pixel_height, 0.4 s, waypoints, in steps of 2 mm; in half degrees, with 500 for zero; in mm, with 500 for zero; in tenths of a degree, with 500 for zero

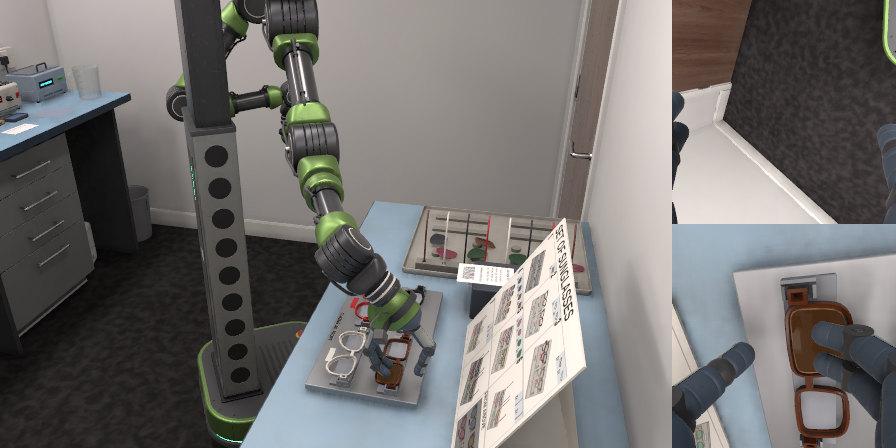R 104 708 862, 14 99 -5, -94 15 29, 39, tips 0 -29 146, 12 27 145, -12 27 145. L -90 734 1973, 54 84 0, -84 54 -7, 126, tips 0 75 145, 12 -74 147, -12 -74 147. Base. Camera 1652, -1 44 90, 100 2 0

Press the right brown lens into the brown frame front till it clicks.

R402366472500499499503t500500500i500503502m500502501 L312159460500500500500 B500500500
